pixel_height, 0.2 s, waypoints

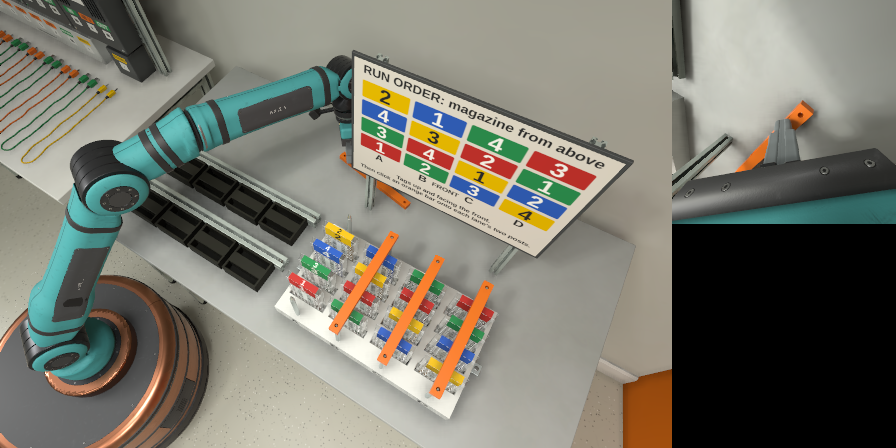R 10 877 679, 3 95 -31, -8 31 95, 0. Base. Camera 905, -3 88 48, 100 3 0

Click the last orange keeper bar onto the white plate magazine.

R333150025499500501500 B500500500
